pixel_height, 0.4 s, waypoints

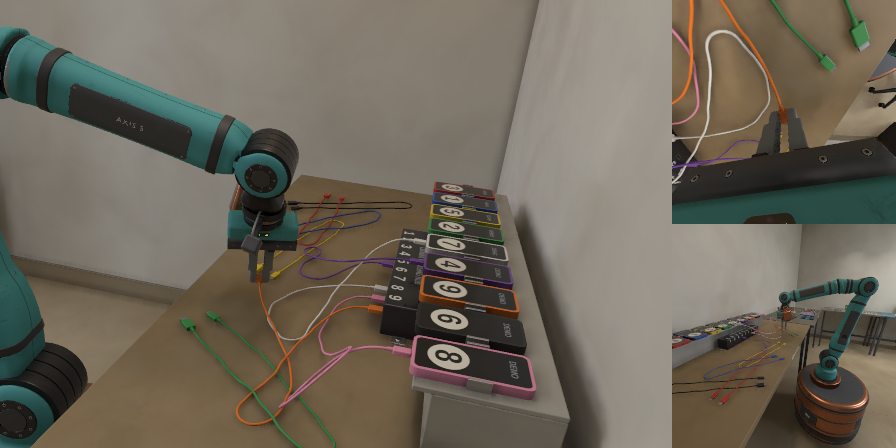R -89 442 835, -4 97 25, -99 0 -15, 11. Camera 513, 4 37 93, 100 -10 0

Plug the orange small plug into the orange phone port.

R287251124500565500489
